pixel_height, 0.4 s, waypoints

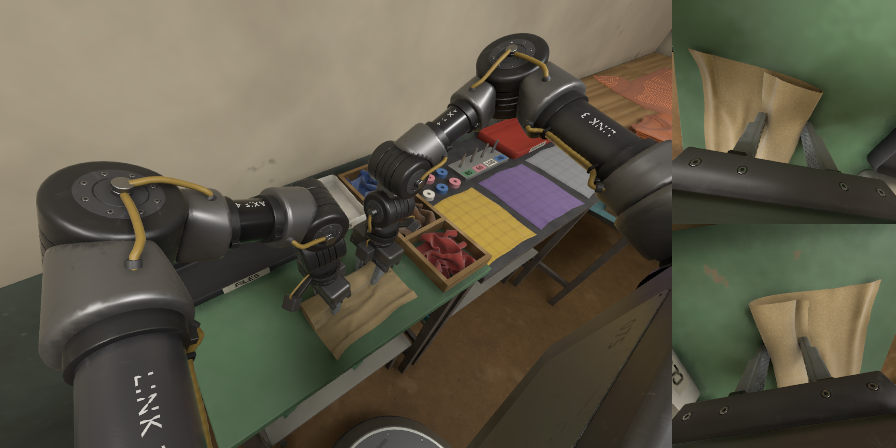R 101 598 397, -8 99 -6, 64 0 -77, 41. L 7 597 323, 9 99 6, -64 1 77, 48. Base. Camera 615, 3 74 67, 100 -5 0

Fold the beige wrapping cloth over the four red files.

R369265045500500500500 L326293046 B500500500
